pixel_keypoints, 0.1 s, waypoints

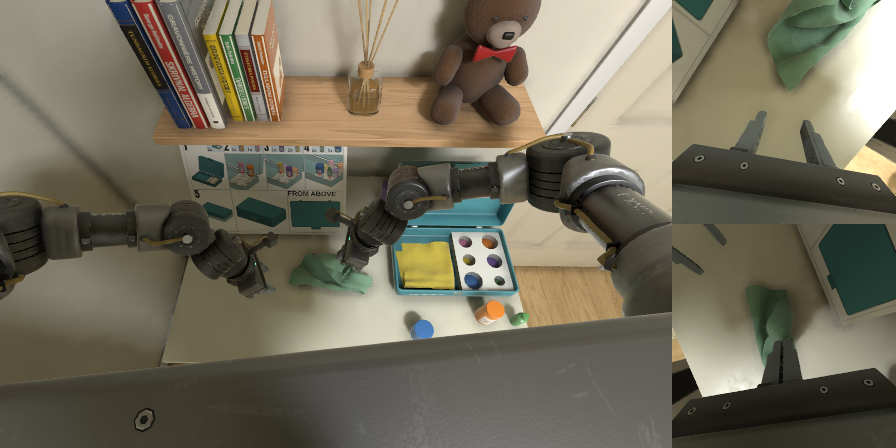R 14 78 785, -37 39 84, 20 -85 49, 2. L -171 137 780, 24 39 89, 40 80 -46, 48. Base. Head -6 60. Camera 1619, 0 -50 -87

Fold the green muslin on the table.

R525520500504549503505542498 L409562504436600504428564504 B501500499 E502497
